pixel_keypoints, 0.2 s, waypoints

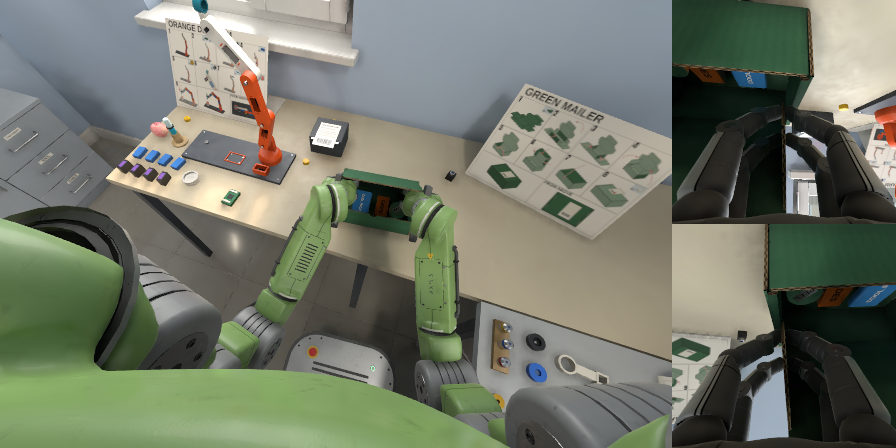R 230 -75 751, 15 -29 94, -97 -22 9, 0, tips 18 -7 147, 18 7 146, -18 9 146, -18 -5 145. L 22 -113 777, 15 -29 95, -98 -15 12, 0, tips 19 5 146, 18 -8 146, -18 -7 146, -18 7 147. Base. Camera 726, 0 -49 -87

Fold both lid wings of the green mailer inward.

R584475504581462504574459504t500499500i500501500m500501500r500499500 L501452499504440499511442499t500489494i500514494m500513493r500484493 B500500500
